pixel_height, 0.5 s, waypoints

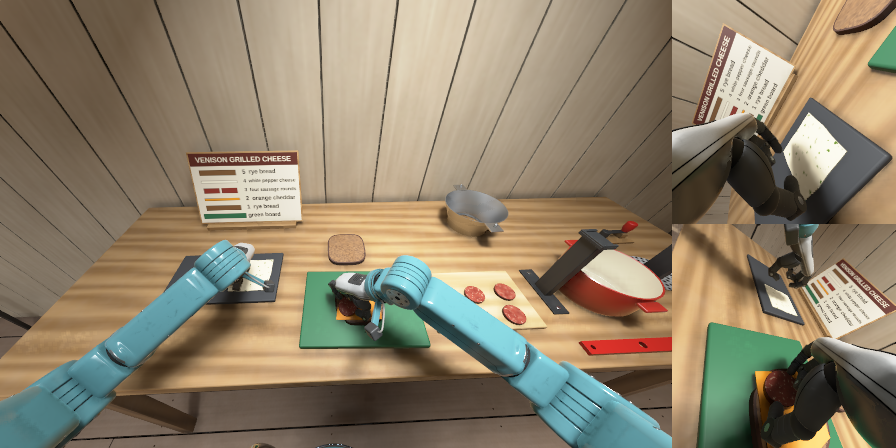R 32 517 285, 0 100 0, -72 0 69, 28, tips 16 18 107, 16 77 108, 6 44 73. L -251 492 364, -33 94 5, 4 7 -100, 24, tips 16 -20 107, 16 -74 108, 6 -44 74. Base. Camera 553, 0 66 76, 100 0 0

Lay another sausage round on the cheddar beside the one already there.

R348307029500500500507t499495504i499504504m500500501 L241273061500500500501t500500500i500500500m500500500 B500500500
